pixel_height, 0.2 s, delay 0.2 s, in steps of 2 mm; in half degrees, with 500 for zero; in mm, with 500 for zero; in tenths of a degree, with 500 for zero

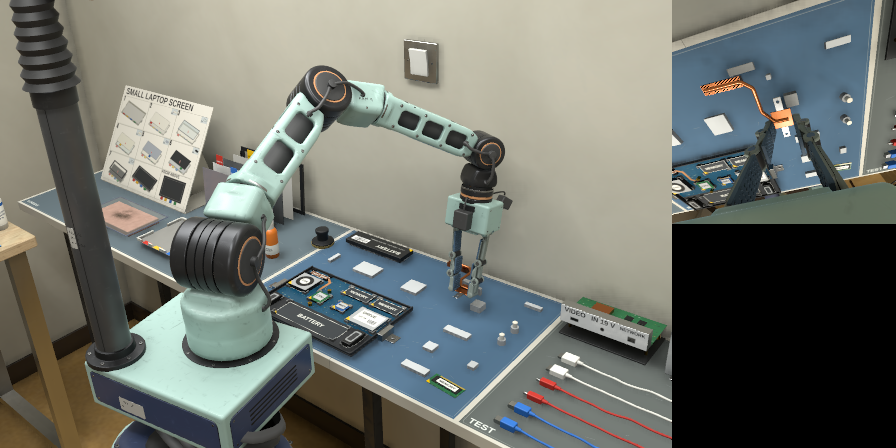R 214 809 1291, -13 98 -15, 75 0 -66, 31. Base. Camera 1655, -3 45 89, 100 6 0

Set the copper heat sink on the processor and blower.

R412278426499500500492 B500500500
